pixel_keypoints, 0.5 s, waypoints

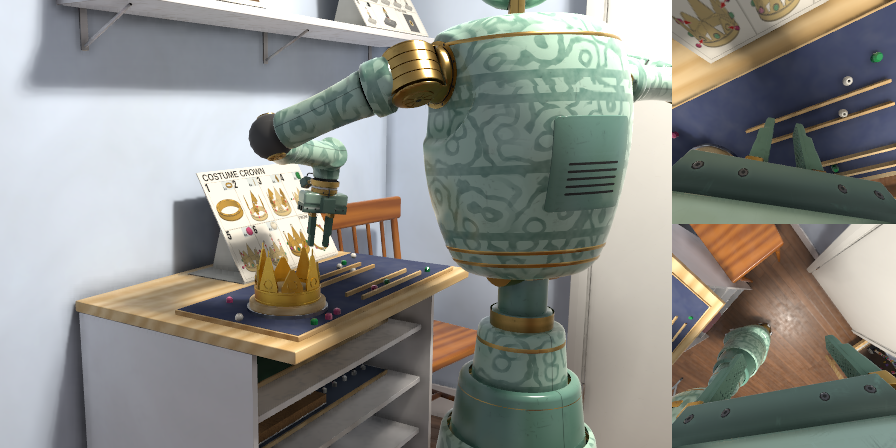R 614 -252 1903, 0 99 17, 89 -8 45, 110. L -43 43 1744, -12 98 17, 93 5 37, 27. Base. Camera 438, 0 -99 -17

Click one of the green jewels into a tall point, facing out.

R731289500 L514470515508522545491523544 B500500500
